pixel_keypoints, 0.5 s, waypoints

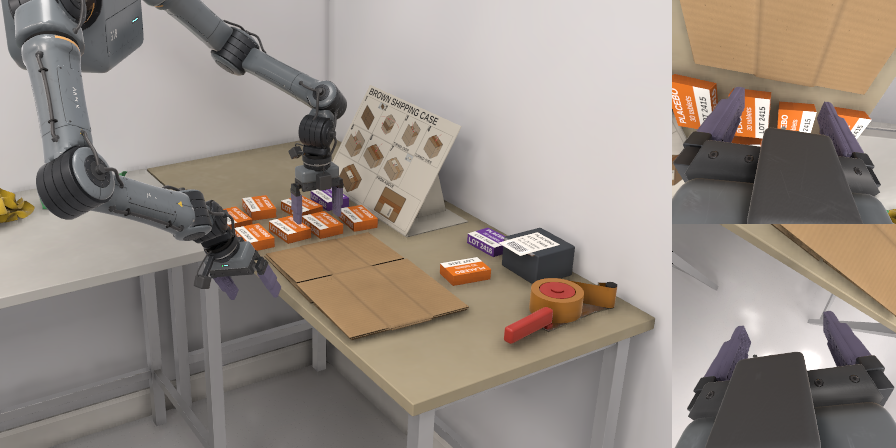R -170 136 1917, 39 68 62, 88 -9 -46, 94. L -45 -24 2227, 0 91 41, -89 19 -41, 94. Base. Camera 972, 1 -91 -41

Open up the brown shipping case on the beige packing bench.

R408532520421602510464559526 L480414500 B500500500
